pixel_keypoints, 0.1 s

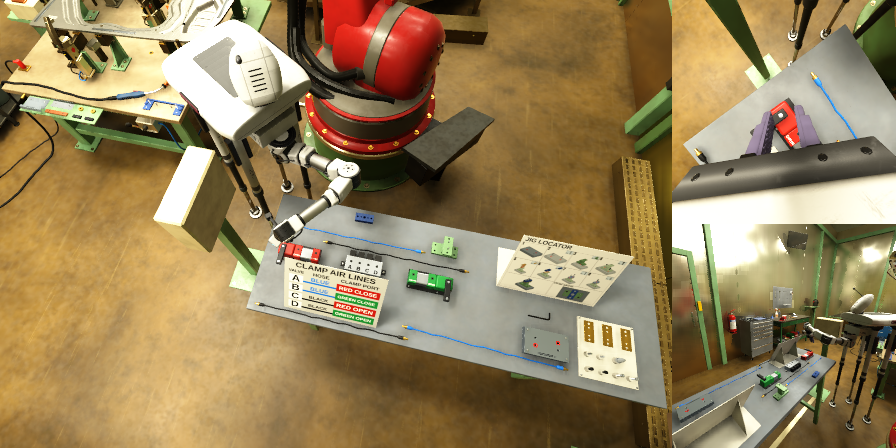R -245 46 1532, -25 8 97, 60 -77 21, 30. Base. Camera 1615, -2 -40 -92

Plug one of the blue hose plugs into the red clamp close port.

R454502536444511529450498530
